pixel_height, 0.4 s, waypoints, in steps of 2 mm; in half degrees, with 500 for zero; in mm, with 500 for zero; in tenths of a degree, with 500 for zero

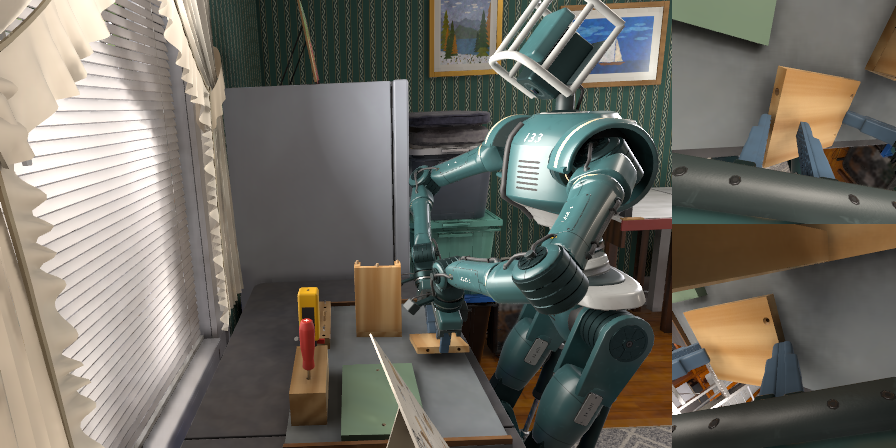R 226 576 1177, -1 79 -61, 1 61 79, 0. L 225 540 1040, 0 94 35, 1 -35 94, 31. Base. Camera 1351, -1 23 97, 100 4 0

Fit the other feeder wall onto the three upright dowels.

R431330386499500499500 L439314431485500500499 B500500500
